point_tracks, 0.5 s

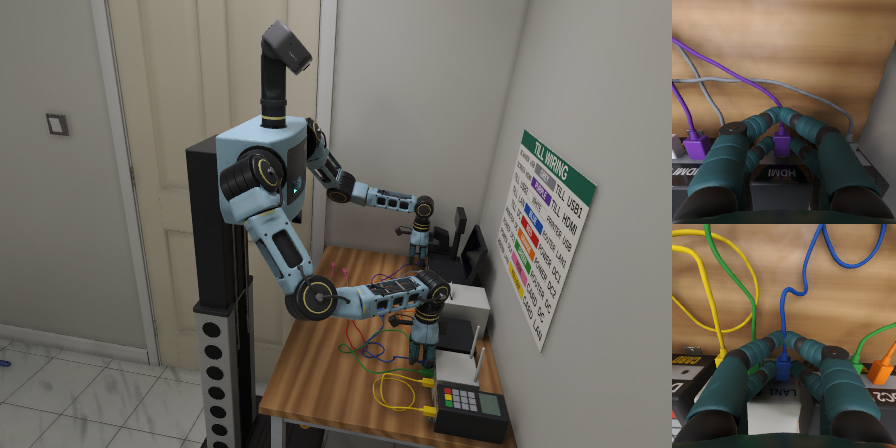R 216 352 1074, -5 91 41, 10 -40 91, 0, tips 19 -4 131, 19 5 131, -19 12 131, -19 -14 130. L 300 140 1557, -6 91 41, 16 -40 90, 0, tips 19 1 131, 19 -8 133, -19 -17 131, -19 13 131. Base. Camera 798, 6 -91 -41
0: (424.6, 321.0, 1.026)
1: (418.6, 361.5, 1.065)
2: (417.9, 356.1, 1.083)
3: (0.019, -0.004, 0.131)
4: (0.019, 0.005, 0.131)
5: (-0.019, 0.012, 0.131)
6: (-0.019, -0.014, 0.130)
10: (419.4, 231.4, 1.507)
11: (414.7, 258.8, 1.566)
12: (414.8, 261.4, 1.548)
13: (0.019, 0.001, 0.131)
14: (0.019, -0.008, 0.133)
15: (-0.019, -0.017, 0.131)
16: (-0.019, 0.013, 0.131)
base: (0.000, 0.000, 0.000)

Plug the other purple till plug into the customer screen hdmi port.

0: (427.2, 320.7, 1.024)
1: (421.5, 361.2, 1.064)
2: (420.8, 355.8, 1.082)
3: (0.019, 0.026, 0.110)
4: (0.019, -0.034, 0.098)
5: (-0.019, -0.028, 0.101)
6: (-0.019, 0.026, 0.102)
10: (423.7, 231.8, 1.505)
11: (419.0, 259.3, 1.564)
12: (419.1, 261.9, 1.546)
13: (0.019, -0.027, 0.110)
14: (0.019, 0.035, 0.096)
15: (-0.019, 0.024, 0.103)
16: (-0.019, -0.027, 0.101)
